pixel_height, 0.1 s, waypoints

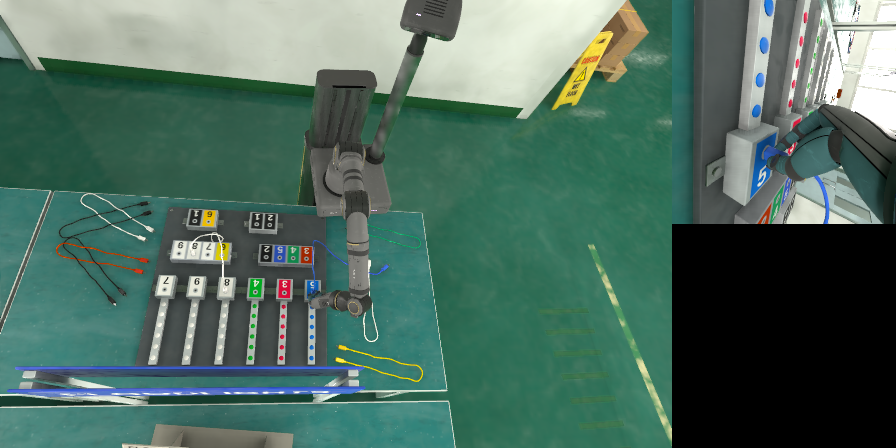R 121 1315 410, -21 71 67, -91 11 -41, 0, tips 13 31 104, 13 50 106, 6 37 53. Base. Camera 1366, 13 88 46, 99 -15 0

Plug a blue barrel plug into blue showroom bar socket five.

R313292051500501499500t500499500i501500500m500500500 B500500500
